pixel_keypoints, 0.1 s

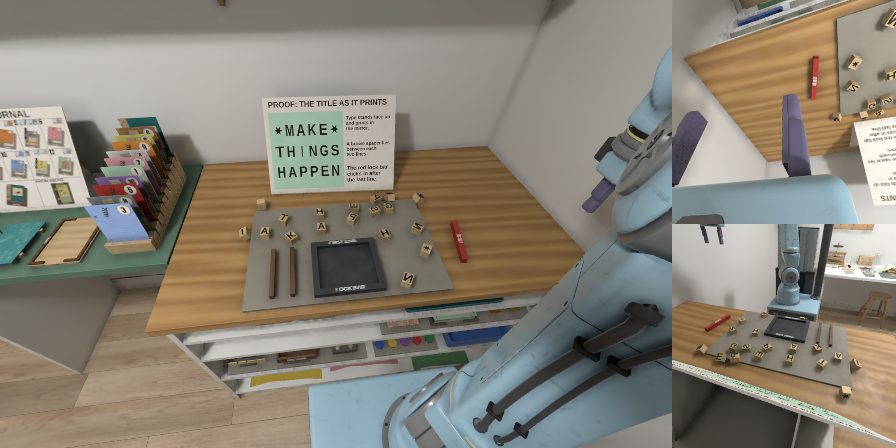R 413 -32 442, 0 69 72, -100 3 -3, 72. Camera 621, 0 -69 -72

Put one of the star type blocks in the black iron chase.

R781383584759481552701471584
